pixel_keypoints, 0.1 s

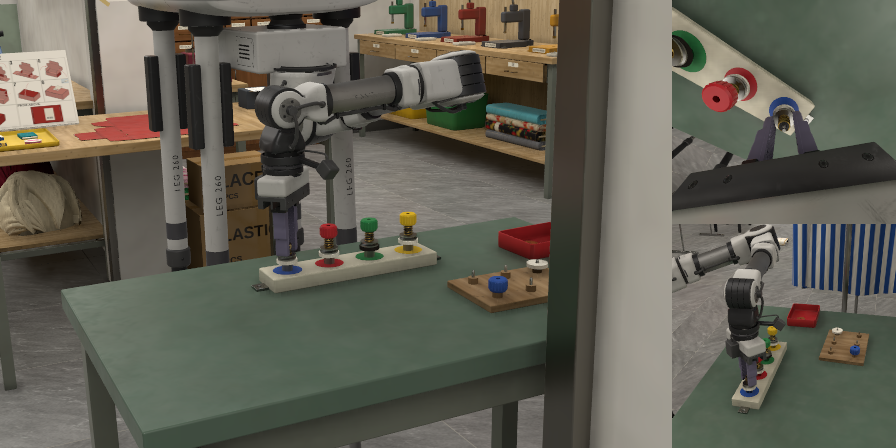R -80 35 1503, 3 96 26, -31 26 -92, 25. Base. Camera 500, -3 -96 -27

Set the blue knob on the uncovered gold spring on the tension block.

R447407497454511498446522497 B500500500
